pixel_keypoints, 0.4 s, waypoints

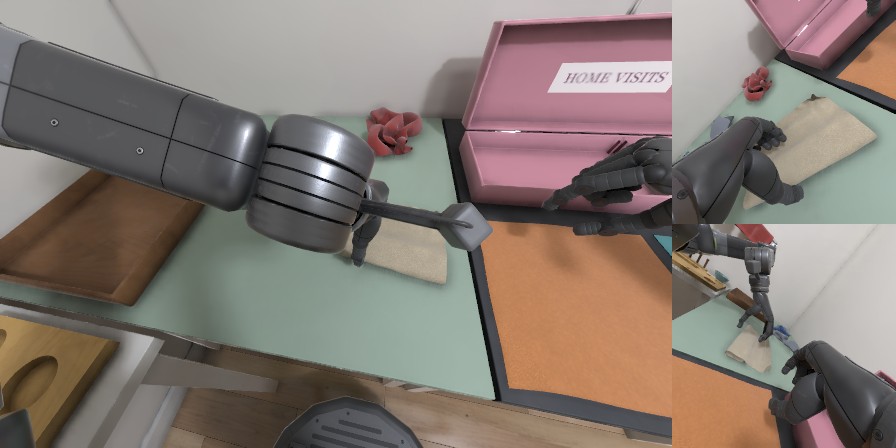R 303 -11 288, -38 38 84, -82 -57 -11, 25, tips 15 19 124, 15 75 125, 6 43 74, -10 40 66, -22 39 59. L 49 19 356, 8 61 79, -35 76 -55, 70, tips 15 -4 125, 21 -89 125, 4 -89 125, -13 -90 122, -28 -91 109. Base. Head 12 32. Camera 1115, -7 -61 -79

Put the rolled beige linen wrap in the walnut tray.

R888398500744499499722472501t500500500i500500500m500500499r500500500l500499500 L532453558522563550536501537t500500500i500501500m500500499r500500500l500499500 B500500500
